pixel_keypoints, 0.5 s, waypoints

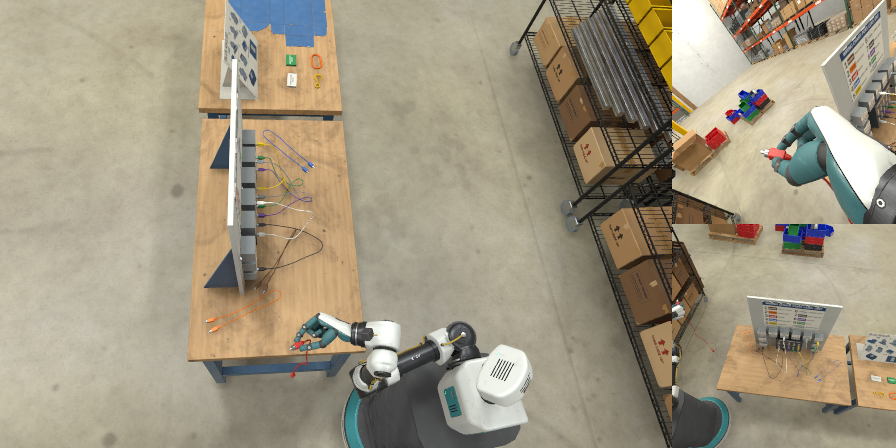R -91 308 1237, -83 56 4, -52 -79 33, 3, tips 15 33 124, 16 57 125, 6 45 63, -10 43 56, -22 42 51. Base. Camera 1968, 12 -45 -88

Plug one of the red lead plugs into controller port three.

R502636501465677502463670500t503523491i505476489m500500500r500500500l500500501 B426412677
